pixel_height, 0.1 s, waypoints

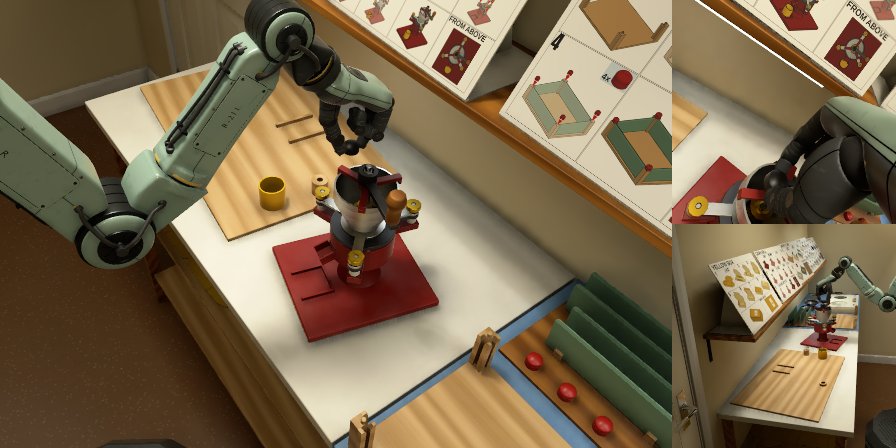R 44 580 752, 0 100 0, 90 0 43, 7, tips 21 39 148, 23 76 150, 8 54 76, -13 51 67. Base. Camera 885, 2 71 70, 100 -3 0

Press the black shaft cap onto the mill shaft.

R371152303500500500493t506533487i504467486m500500500r500499500 B500500501
